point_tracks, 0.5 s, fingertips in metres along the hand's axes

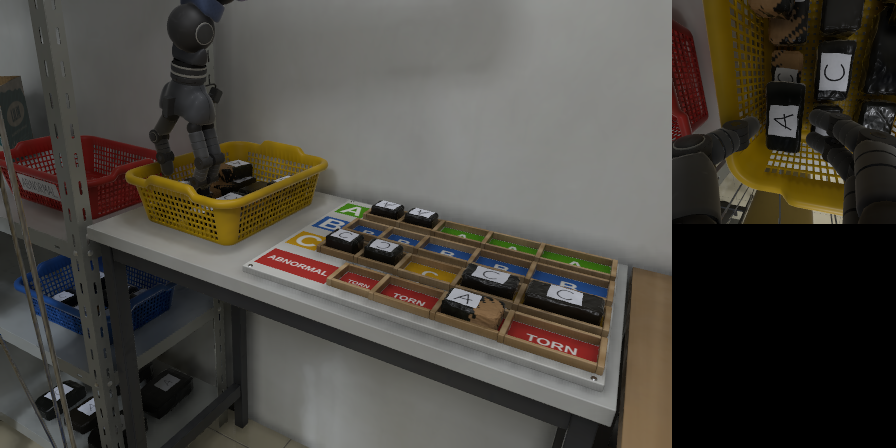R -289 -96 994, -19 87 46, 82 40 -41, 58, tips 0 -41 177, 15 39 178, -15 39 178. Base. Camera 398, 5 -92 -39
0: (185.5, 111.0, 0.938)
1: (167.7, 165.0, 1.010)
2: (196.6, 179.7, 0.978)
3 thumb: (0.000, -0.041, 0.177)
4 index: (0.015, 0.039, 0.178)
5 middle: (-0.015, 0.039, 0.178)
base: (0.000, 0.000, 0.000)

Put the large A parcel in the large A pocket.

0: (188.7, 123.9, 0.945)
1: (168.0, 174.5, 1.017)
2: (196.9, 191.2, 0.989)
5 middle: (-0.015, 0.040, 0.178)
